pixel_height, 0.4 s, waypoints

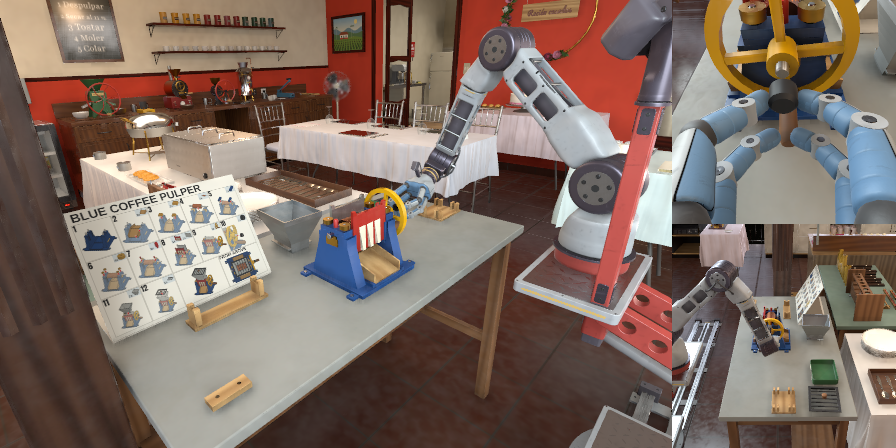R 182 426 1124, -63 45 -63, -70 0 71, 19, tips 19 -18 147, 18 17 147, -18 13 145, -18 -11 145. Base. Camera 550, -1 38 92, 100 3 0

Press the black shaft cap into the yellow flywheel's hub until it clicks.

R398210124501500499485t500504499i501493498m500498500r500502500 B500500500
